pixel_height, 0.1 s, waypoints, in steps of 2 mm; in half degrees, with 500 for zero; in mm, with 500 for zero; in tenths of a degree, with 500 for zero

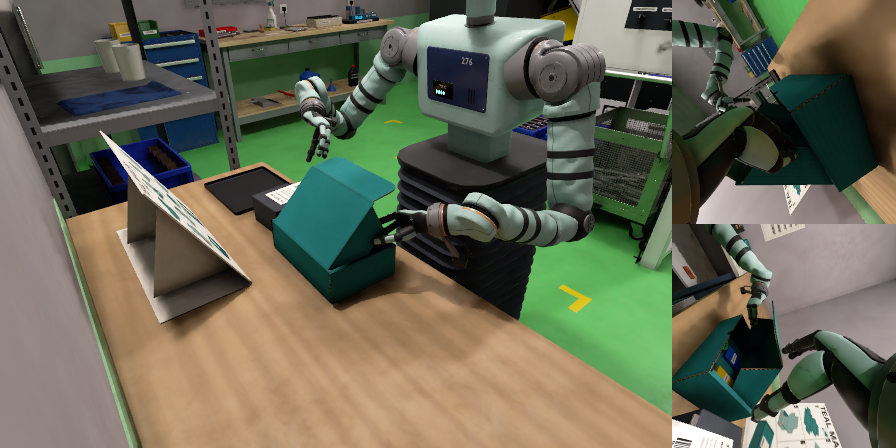R -64 369 929, -23 79 -57, 42 -44 -79, 81, tips 13 -8 104, 18 84 106, 3 86 105. L 55 452 685, -91 31 -28, 29 -1 -96, 0, tips 12 -32 103, 18 -42 105, 3 -43 104. Base. Camera 1355, -2 52 86, 100 4 0

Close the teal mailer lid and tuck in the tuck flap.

R312146506510516457499t500501500i500503499m500501500 L373239451501500498500t503482492i497519490m500502499 B500500500
